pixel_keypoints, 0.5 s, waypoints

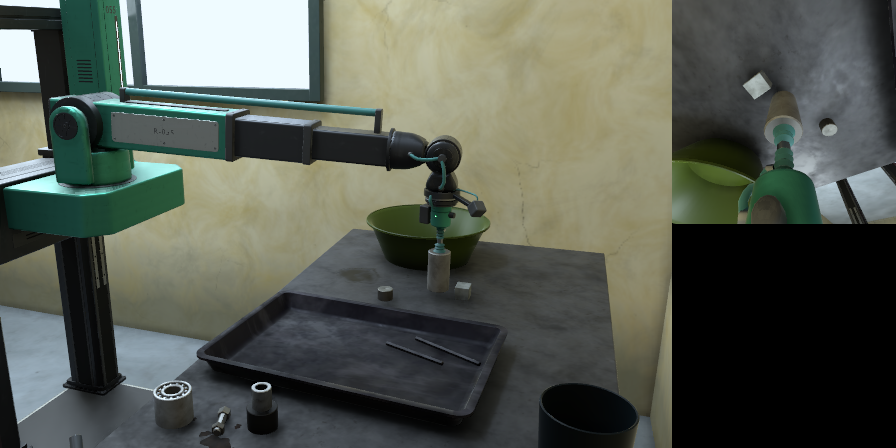R 205 54 1287, 0 96 28, -65 22 -73, 0. Camera 508, 0 -96 -28

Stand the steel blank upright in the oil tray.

R582421418584515420577519420
